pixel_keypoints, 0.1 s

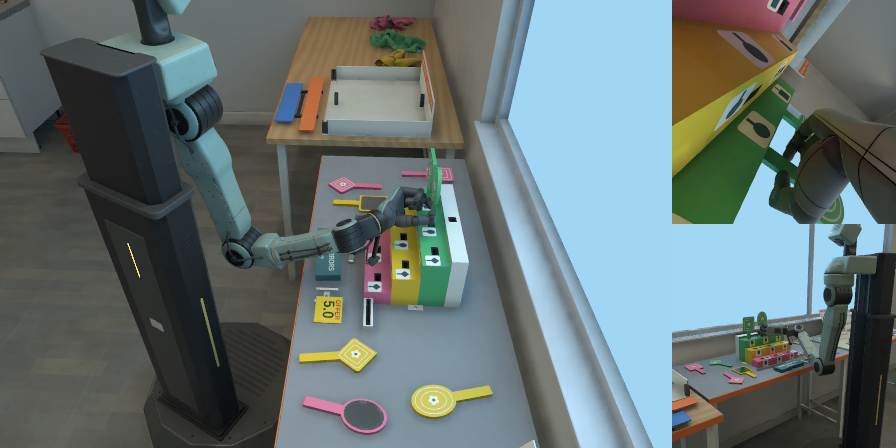R 264 -42 1330, 100 -4 -5, 1 -64 77, 8, tips 22 37 128, 24 73 130, 8 54 76, -13 51 67. Base. Camera 994, -1 -78 -63

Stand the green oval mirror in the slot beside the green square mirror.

R553478500598483507597476502t501509496i502489495m500500500r500500500 B500500500
